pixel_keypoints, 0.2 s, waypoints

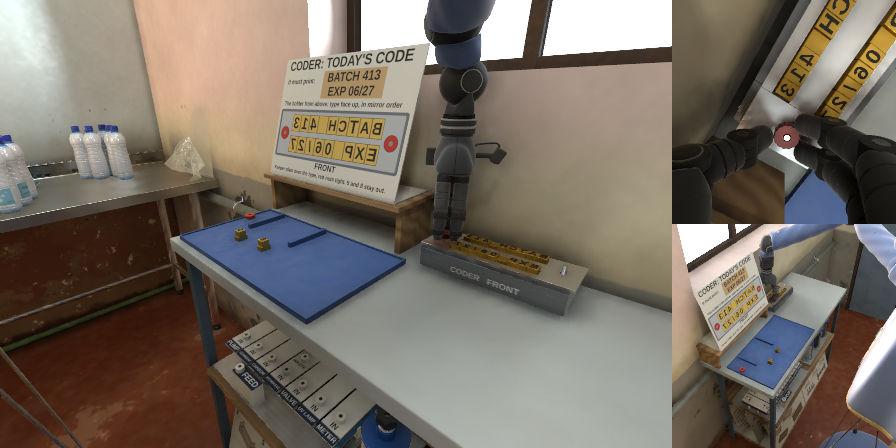R 218 5 662, 2 93 37, -28 36 -89, 19, tips 0 -22 176, 15 19 177, -15 21 177. Base. Camera 320, -2 -93 -36

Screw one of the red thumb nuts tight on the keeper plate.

R615415501606500498610510504t500501501i500499501m500497501 B500500500
